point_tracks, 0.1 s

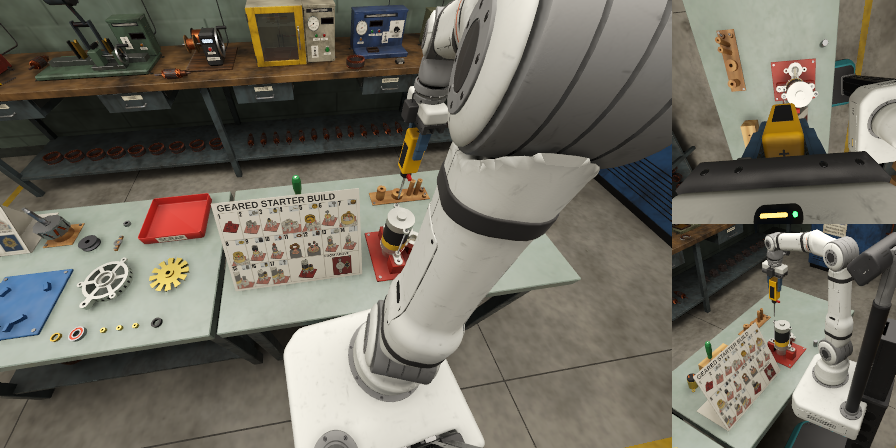R 187 -181 593, 0 60 80, 15 79 -59, 42. Base. Head -15 53. Camera 782, 0 -60 -80
0: (428.2, 96.7, 0.497)
1: (408.8, 139.7, 0.611)
2: (417.6, 155.4, 0.574)
base: (0.000, 0.000, 0.000)
head: (-0.261, 0.926)

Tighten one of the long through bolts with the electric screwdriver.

0: (427.2, 100.0, 0.502)
1: (408.8, 143.2, 0.613)
2: (416.1, 156.5, 0.582)
head: (-0.259, 0.925)
